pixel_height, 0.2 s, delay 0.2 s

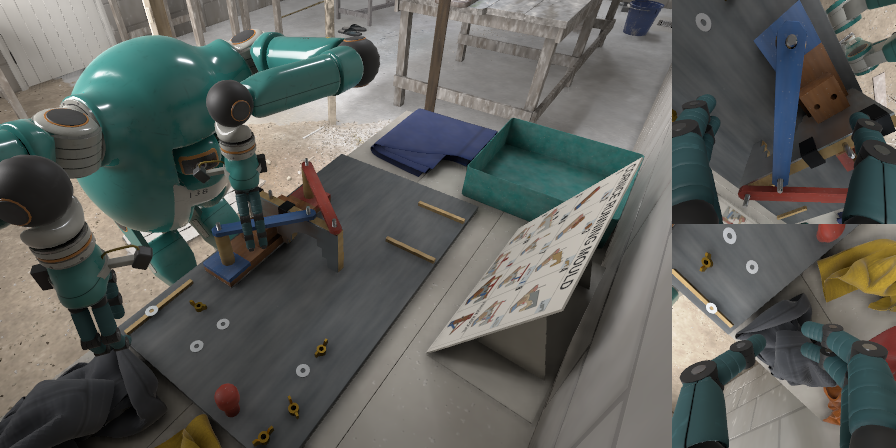R -313 488 334, -1 100 0, 31 0 -95, 34, tips 0 -27 145, 12 25 146, -12 24 146. L -173 537 613, 0 100 -2, -26 2 97, 126, tips 0 75 145, 12 -73 147, -12 -73 147. Base. Camera 686, -1 67 74, 100 2 0

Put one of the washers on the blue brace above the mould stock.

R115324198500500500501t500500500i500500500m500500500 L244215171500499500471t500482500i500520500m500520500 B500500500
